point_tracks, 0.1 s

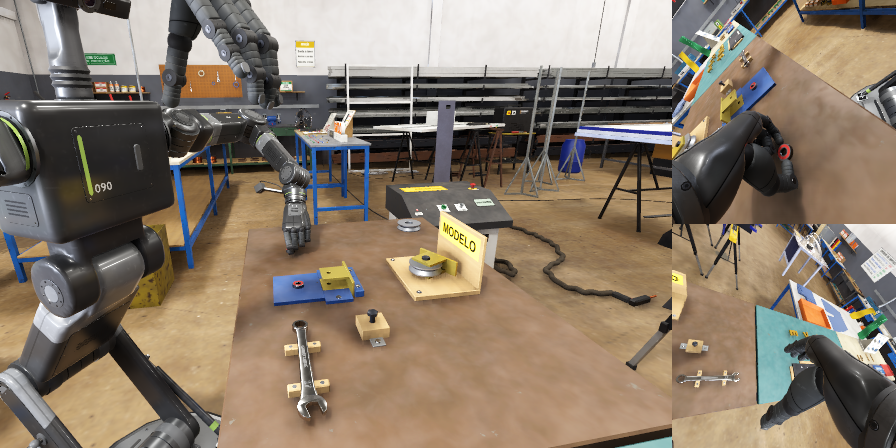R -116 -127 352, 1 95 32, 94 10 -33, 96, tips 15 -12 123, 21 106 124, 4 106 125, -13 107 122, -28 104 102. L -125 80 1012, 1 95 32, -9 -32 94, 14, tips 17 -25 106, 17 -67 108, 6 -43 74, -10 -40 66, -21 -39 59. Base. Camera 394, -1 -95 -32
0: (201.2, -52.0, 0.314)
1: (170.7, 94.7, 0.371)
2: (269.2, 92.2, 0.333)
3: (0.015, -0.012, 0.123)
4: (0.021, 0.106, 0.124)
5: (0.004, 0.106, 0.125)
6: (-0.013, 0.107, 0.122)
7: (-0.028, 0.104, 0.102)
10: (288.6, 210.7, 0.974)
11: (290.9, 249.0, 1.029)
12: (290.6, 253.8, 0.996)
13: (0.017, -0.025, 0.106)
14: (0.017, -0.067, 0.108)
15: (0.006, -0.043, 0.074)
16: (-0.010, -0.040, 0.066)
17: (-0.021, -0.039, 0.059)
base: (0.000, 0.000, 0.000)

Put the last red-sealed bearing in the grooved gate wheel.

0: (201.1, -52.0, 0.314)
1: (170.7, 94.7, 0.371)
2: (269.1, 92.1, 0.333)
10: (288.6, 210.7, 0.974)
11: (290.9, 249.3, 1.026)
12: (290.6, 253.4, 0.998)
13: (0.017, -0.028, 0.106)
14: (0.018, -0.061, 0.108)
16: (-0.010, -0.040, 0.065)
17: (-0.021, -0.040, 0.059)
